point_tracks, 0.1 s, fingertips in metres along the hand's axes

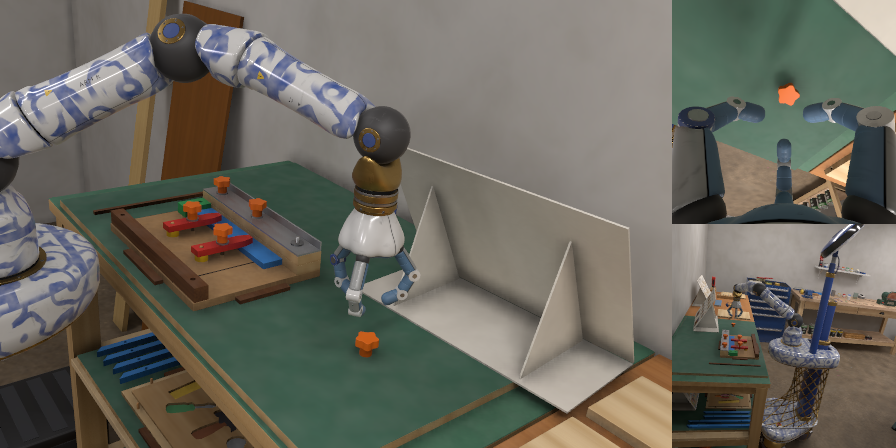R 42 116 990, -7 92 38, 66 33 -68, 46, tips 0 -31 132, 27 16 132, -27 16 132. Base. Camera 593, 8 -92 -39
0: (371.7, 226.7, 0.944)
1: (348.7, 294.0, 1.013)
2: (380.4, 313.0, 0.967)
3 thumb: (0.000, -0.031, 0.132)
4 index: (0.027, 0.016, 0.132)
5 middle: (-0.027, 0.016, 0.132)
base: (0.000, 0.000, 0.000)

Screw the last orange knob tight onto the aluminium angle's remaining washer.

0: (374.7, 244.9, 0.959)
1: (352.0, 309.6, 1.028)
2: (383.1, 329.2, 0.983)
5 middle: (-0.026, 0.015, 0.132)
